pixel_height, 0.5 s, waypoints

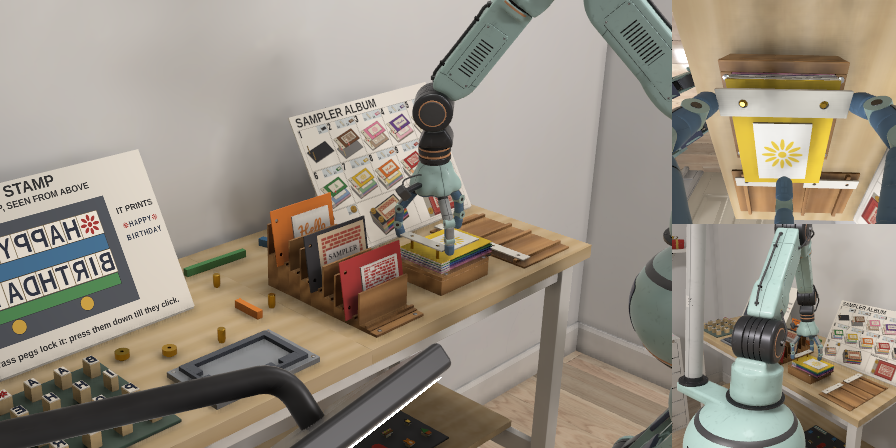R 194 730 1753, 7 100 6, -26 -4 97, 116, tips 0 -69 146, 59 34 146, -53 31 147. Base. Camera 821, 0 38 93, 100 -1 0

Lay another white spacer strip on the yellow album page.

R435240073500501500498t500502500i499499500m500500500 B500500500
